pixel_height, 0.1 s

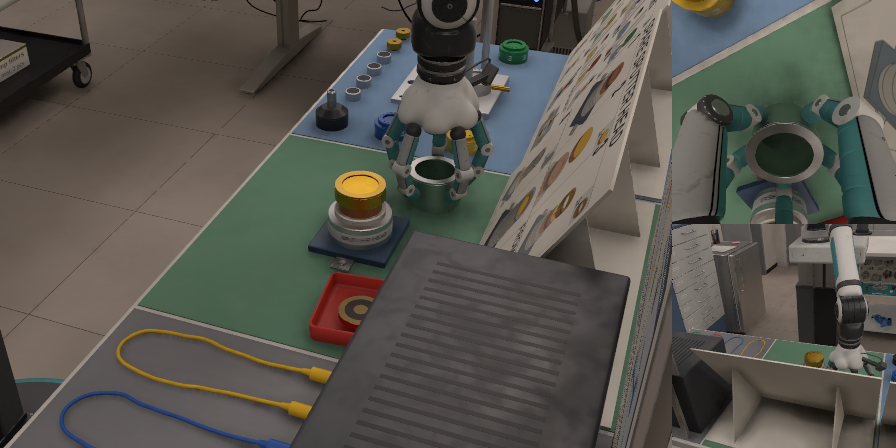R 123 631 1018, 0 100 0, -18 0 -98, 63, tips 0 -39 146, 38 -12 146, 24 32 146, -23 32 146, -37 -12 146. Base. Camera 664, -1 57 82, 100 1 0

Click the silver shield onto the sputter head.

R432161061500494500485t500525489i466511482m478470482r522470482l536511481
